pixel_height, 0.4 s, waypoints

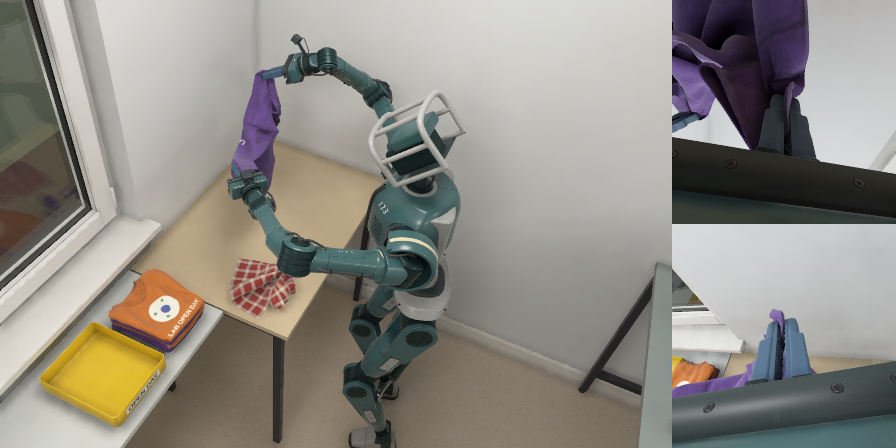R -144 1057 1731, -91 40 14, 16 2 99, 5. L -218 1229 1469, -45 4 89, -89 1 -45, 3. Base. Camera 1649, 5 70 71, 100 -7 0

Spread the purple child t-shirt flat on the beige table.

R266085540501493498501 L235153485487501493502 B500500500
